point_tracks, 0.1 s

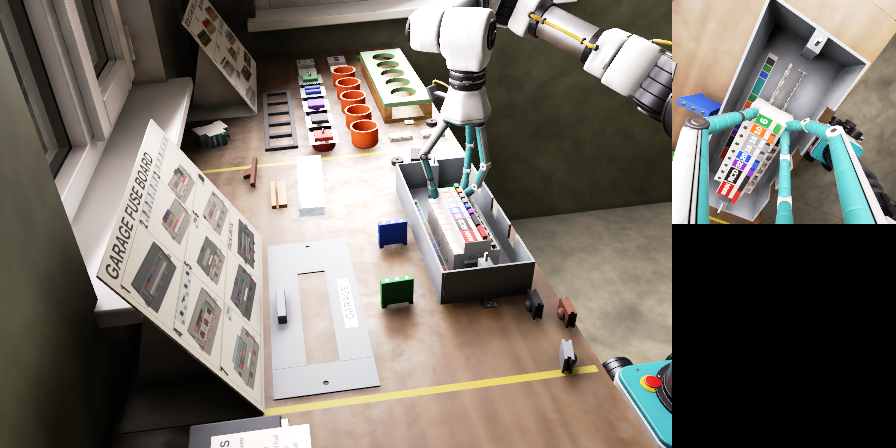R 235 -64 1135, 7 84 54, 99 -12 6, 30, tips 0 -49 200, 6 4 200, -6 5 201. Base. Camera 666, -6 -83 -56
0: (463.8, 129.7, 1.070)
1: (447.5, 190.4, 1.133)
2: (473.9, 187.3, 1.136)
3: (0.000, -0.049, 0.200)
4: (0.006, 0.004, 0.200)
5: (-0.006, 0.005, 0.201)
base: (0.000, 0.000, 0.000)

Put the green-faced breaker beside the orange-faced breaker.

0: (464.1, 128.9, 1.069)
1: (446.3, 189.8, 1.132)
2: (475.2, 186.5, 1.135)
3: (0.000, -0.061, 0.200)
4: (0.010, 0.006, 0.199)
5: (-0.010, 0.007, 0.200)
